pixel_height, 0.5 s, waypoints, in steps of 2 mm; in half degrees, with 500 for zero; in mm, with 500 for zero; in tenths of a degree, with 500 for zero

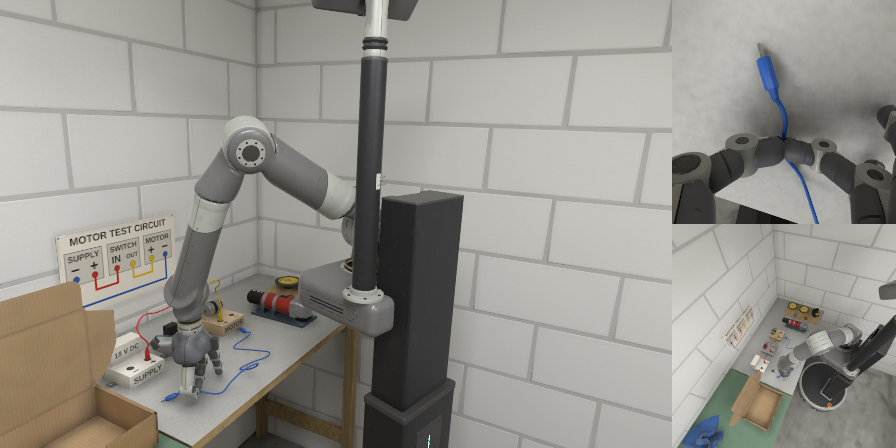R -338 678 1012, 3 100 6, 1 -6 100, 0, tips 0 -11 159, 30 95 176, 0 7 162, -30 95 176. Base. Camera 1561, 1 22 98, 100 -3 0

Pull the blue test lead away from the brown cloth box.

R196389442500500500525t500486499i500531481m500516498r500528482 B500500500
